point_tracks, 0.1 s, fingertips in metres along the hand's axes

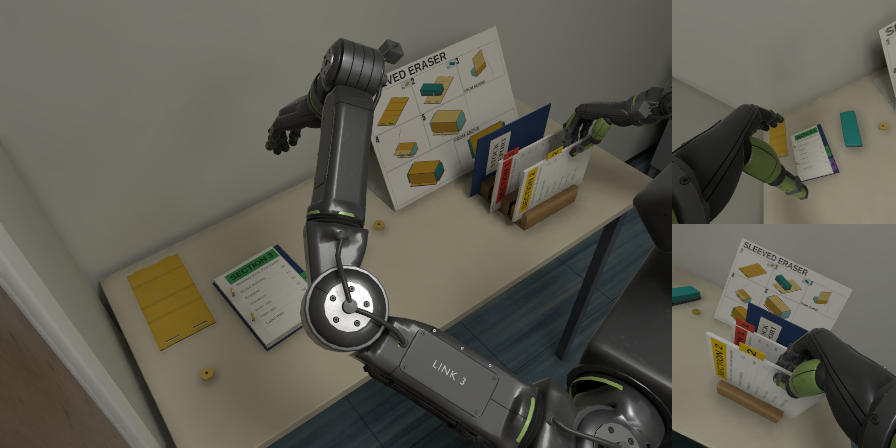R 492 -159 1185, -30 69 65, -59 -67 44, 1, tips 16 39 124, 22 55 125, 4 54 125, -12 52 122, -28 51 109. L -32 -109 901, 7 69 72, 74 45 -51, 96, tips 15 12 123, 21 -106 124, 4 -106 125, -13 -107 122, -28 -104 102. Base. Camera 1748, -7 -69 -72
0: (605.5, 98.8, 1.106)
1: (574.2, 150.0, 1.180)
2: (566.6, 143.9, 1.189)
3 thumb: (0.016, 0.039, 0.124)
4 index: (0.022, 0.055, 0.125)
5 middle: (0.004, 0.054, 0.125)
6 ring: (-0.012, 0.052, 0.122)
7 little: (-0.028, 0.051, 0.109)
10: (306.5, 88.9, 0.815)
11: (341.8, 168.7, 0.872)
12: (289.2, 140.5, 0.930)
13 thumb: (0.015, 0.012, 0.123)
14 index: (0.021, -0.106, 0.124)
15 middle: (0.004, -0.106, 0.125)
16 ring: (-0.013, -0.107, 0.122)
17 little: (-0.028, -0.104, 0.102)
base: (0.000, 0.000, 0.000)

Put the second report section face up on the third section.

0: (608.9, 88.6, 1.089)
1: (576.7, 141.0, 1.163)
2: (569.1, 135.1, 1.172)
3 thumb: (0.017, 0.061, 0.114)
4 index: (0.020, 0.042, 0.120)
5 middle: (0.004, 0.049, 0.123)
6 ring: (-0.012, 0.048, 0.120)
7 little: (-0.027, 0.050, 0.109)
10: (306.6, 88.9, 0.815)
11: (341.9, 168.7, 0.871)
12: (289.3, 140.5, 0.930)
